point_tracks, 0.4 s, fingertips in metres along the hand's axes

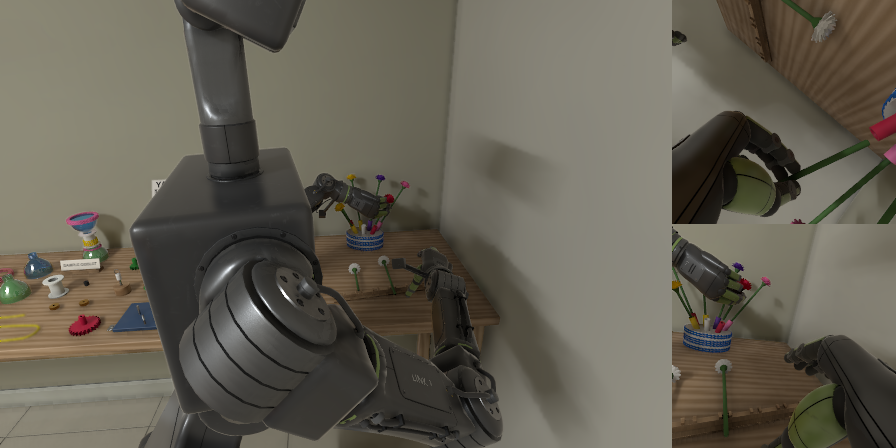R 207 128 967, -20 44 87, 40 -78 49, 96, tips 15 -12 123, 21 106 124, 4 106 125, -13 107 122, -28 104 102. L 159 -59 1237, 74 -12 66, -56 -66 50, 3, tips 15 -37 125, 24 -55 126, 6 -56 126, -10 -40 63, -22 -39 57. Base. Camera 637, -4 -91 -41
0: (435.3, 255.8, 0.862)
1: (408.0, 292.1, 0.938)
2: (421.4, 254.3, 0.995)
3 thumb: (0.015, -0.012, 0.123)
4 index: (0.021, 0.106, 0.124)
5 middle: (0.004, 0.106, 0.125)
6 ring: (-0.013, 0.107, 0.122)
7 little: (-0.028, 0.104, 0.102)
10: (357.7, 208.6, 1.158)
11: (380.9, 202.9, 1.243)
12: (385.3, 207.5, 1.232)
13 thumb: (0.015, -0.037, 0.125)
14 index: (0.024, -0.055, 0.126)
15 middle: (0.006, -0.056, 0.126)
16 ring: (-0.010, -0.040, 0.063)
17 little: (-0.022, -0.039, 0.057)
base: (0.000, 0.000, 0.000)

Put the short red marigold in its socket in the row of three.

0: (435.3, 255.7, 0.862)
1: (408.1, 292.0, 0.939)
2: (421.5, 254.3, 0.995)
10: (358.4, 209.3, 1.161)
11: (381.3, 205.0, 1.247)
12: (385.2, 208.8, 1.237)
13 thumb: (0.015, -0.041, 0.124)
14 index: (0.023, -0.053, 0.125)
15 middle: (0.006, -0.054, 0.125)
17 little: (-0.021, -0.039, 0.057)
